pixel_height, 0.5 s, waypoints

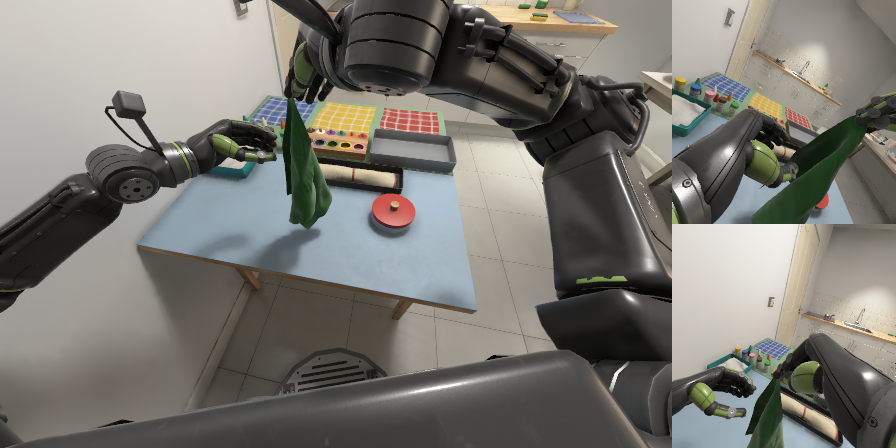R -65 149 371, -49 79 37, 1 -42 91, 0, tips 12 51 122, 22 46 124, 3 51 127, -12 47 122, -27 49 110. L -130 254 385, 93 34 16, 15 8 -99, 36, tips 15 -21 124, 21 -72 125, 4 -73 125, -13 -72 121, -28 -75 110. Base. Camera 517, 0 79 61, 100 0 0

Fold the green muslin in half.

R293091368t508532479i496480489m502485492r500500500l500501500 L255158234500500498499t501501500i500499500m500500500r500500500l500500500 B500500500
